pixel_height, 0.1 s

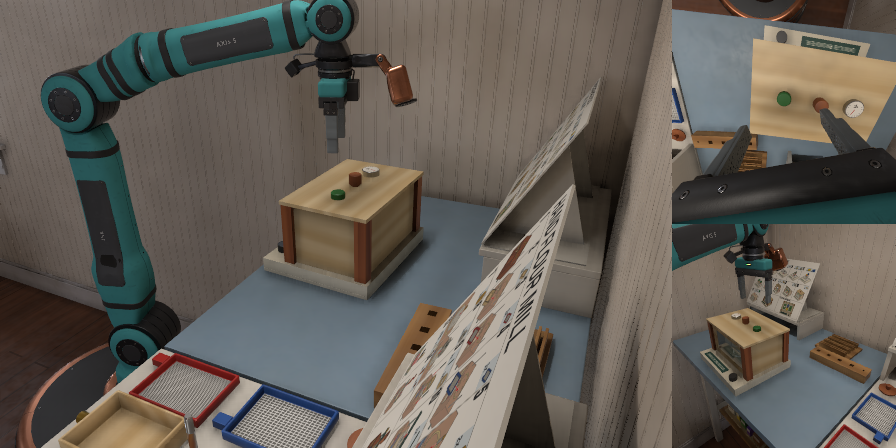R -6 314 1030, 0 100 0, 14 0 99, 90. Base. Camera 616, -1 44 90, 100 2 0

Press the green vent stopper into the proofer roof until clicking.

done
